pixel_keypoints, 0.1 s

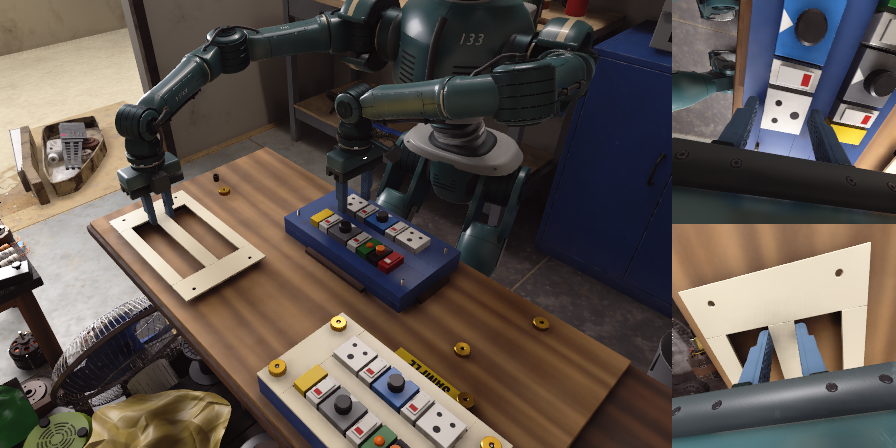R -362 -19 1063, 0 80 61, 73 -41 55, 27. L 37 -49 1046, 0 80 59, -73 41 -55, 56. Base. Camera 672, 0 -79 -61

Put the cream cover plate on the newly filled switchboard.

R312403493320482501329476487 L519377489505468489531447490
